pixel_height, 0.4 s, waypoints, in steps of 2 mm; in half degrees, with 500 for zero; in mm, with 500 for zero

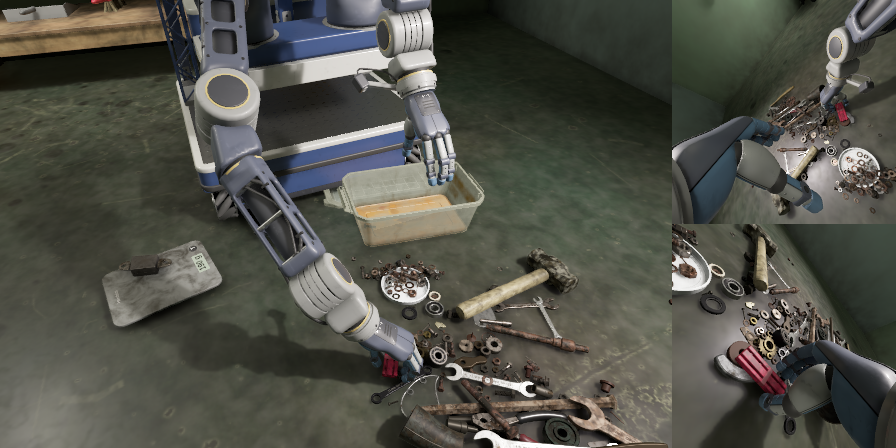R 66 643 422, 0 100 1, 98 0 -20, 34, tips 13 15 105, 18 63 106, 4 60 104, -10 62 102. L 126 387 637, 0 100 0, -35 0 94, 81, tips 13 10 103, 18 -89 104, 3 -89 105, -11 -90 102. Camera 666, -3 62 78, 100 5 0

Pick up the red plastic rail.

R391364008500500500489t500506500i500490500m500500501r500492500 L419164139500500500500
